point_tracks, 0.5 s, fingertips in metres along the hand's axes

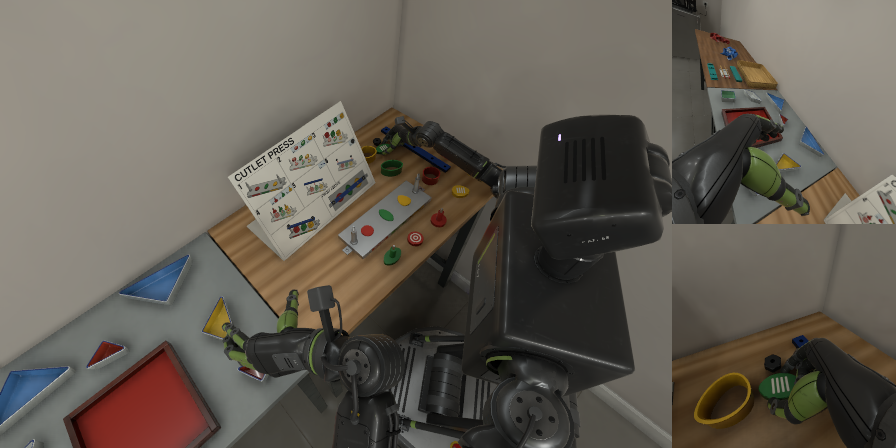R 182 -289 1261, -55 45 70, 5 -82 57, 24, tips 15 19 125, 15 71 125, 6 44 66, -10 40 58, -21 39 53. L -122 147 556, -35 -29 89, 87 -45 20, 96, tips 15 12 123, 21 -106 124, 4 -106 125, -13 -107 122, -28 -104 102. Base. Camera 886, -6 -58 -81
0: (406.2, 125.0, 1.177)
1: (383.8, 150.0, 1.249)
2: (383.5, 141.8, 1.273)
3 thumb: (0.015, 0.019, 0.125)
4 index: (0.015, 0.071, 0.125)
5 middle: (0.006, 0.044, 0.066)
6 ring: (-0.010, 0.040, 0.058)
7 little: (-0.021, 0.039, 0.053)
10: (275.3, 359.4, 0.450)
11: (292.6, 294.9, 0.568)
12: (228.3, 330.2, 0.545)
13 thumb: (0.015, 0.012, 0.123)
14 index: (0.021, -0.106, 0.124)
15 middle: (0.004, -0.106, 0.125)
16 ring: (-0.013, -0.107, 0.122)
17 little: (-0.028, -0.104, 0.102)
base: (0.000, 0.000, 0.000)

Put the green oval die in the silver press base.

0: (409.0, 127.2, 1.166)
1: (385.6, 149.0, 1.247)
2: (386.4, 143.5, 1.263)
3 thumb: (0.016, 0.033, 0.121)
4 index: (0.017, 0.059, 0.123)
5 middle: (0.006, 0.045, 0.063)
6 ring: (-0.010, 0.041, 0.057)
7 little: (-0.021, 0.040, 0.052)
10: (275.4, 359.3, 0.450)
11: (292.7, 294.8, 0.568)
12: (228.4, 330.1, 0.545)
